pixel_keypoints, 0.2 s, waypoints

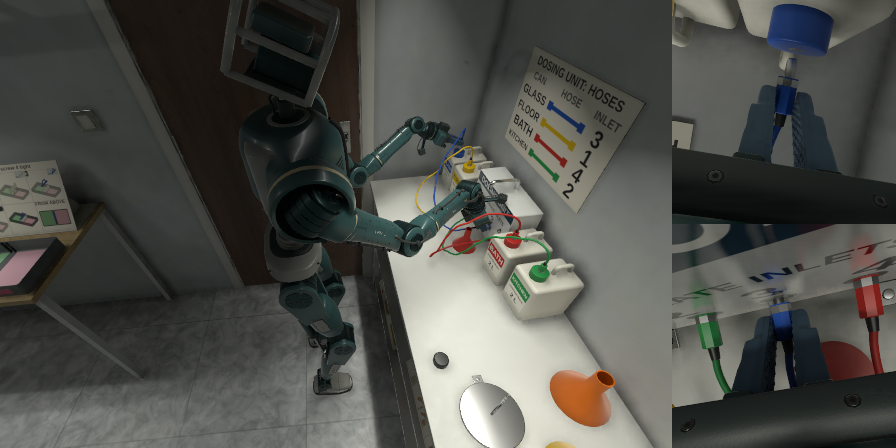R 520 7 1104, 53 53 67, 7 76 -65, 14. L 492 -330 1244, 94 21 28, -6 -69 72, 14. Base. Camera 875, -7 -72 -69

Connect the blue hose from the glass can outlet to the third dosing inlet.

R640472499648496493649503501 L596363500621374496623378505 B500500500
